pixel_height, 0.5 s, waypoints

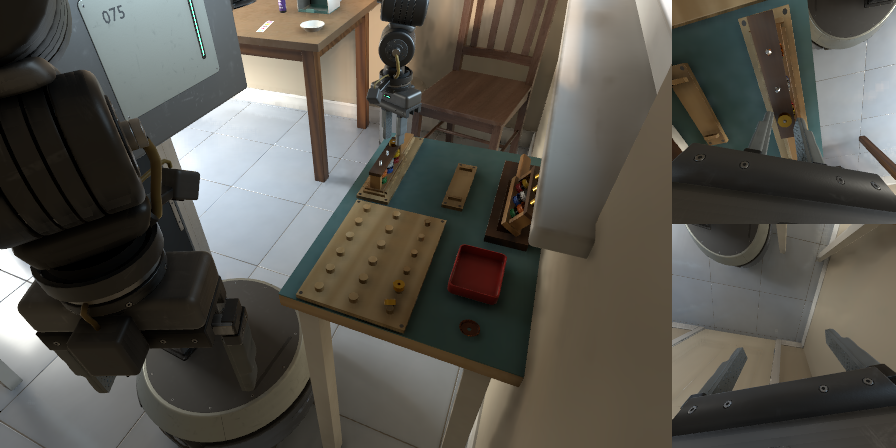R -149 316 178, 0 100 0, 100 0 -1, 110. L 108 508 871, 0 100 0, -64 0 77, 30. Camera 588, -3 66 75, 100 5 0

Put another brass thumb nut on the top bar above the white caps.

R173373272 L394142098500436500500
